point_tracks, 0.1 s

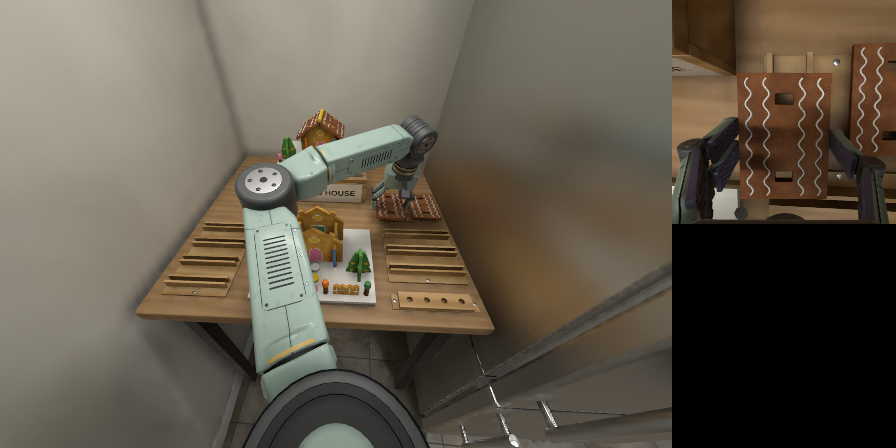R 172 -64 718, -5 56 83, 100 8 1, 91. Base. Head 0 43. Camera 503, 0 -73 -68
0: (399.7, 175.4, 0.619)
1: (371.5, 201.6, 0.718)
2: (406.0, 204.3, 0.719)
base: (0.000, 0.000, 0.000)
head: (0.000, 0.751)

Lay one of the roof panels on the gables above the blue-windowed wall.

0: (402.6, 178.3, 0.572)
1: (368.6, 204.0, 0.665)
2: (403.8, 210.0, 0.675)
